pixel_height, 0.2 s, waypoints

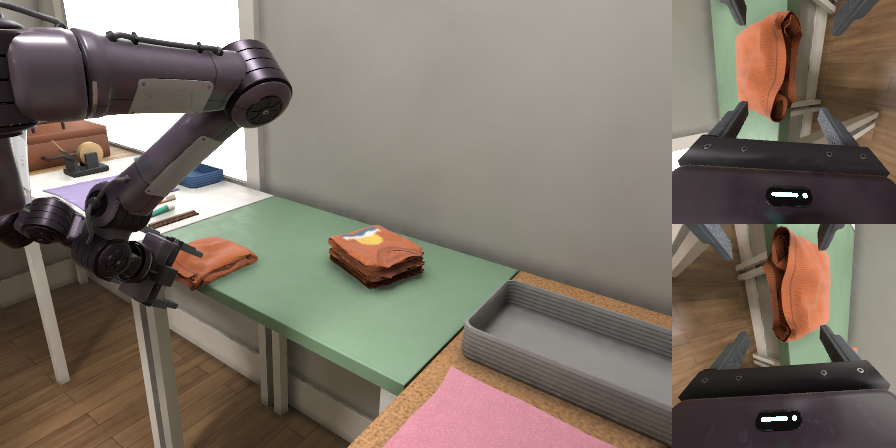R -285 455 830, 33 60 73, 39 -79 47, 96. L -370 457 899, 65 61 46, -40 78 -48, 96. Base. Camera 482, 1 38 93, 100 -2 0

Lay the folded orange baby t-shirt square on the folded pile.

R182277026 L151260025500500500500 B499499500
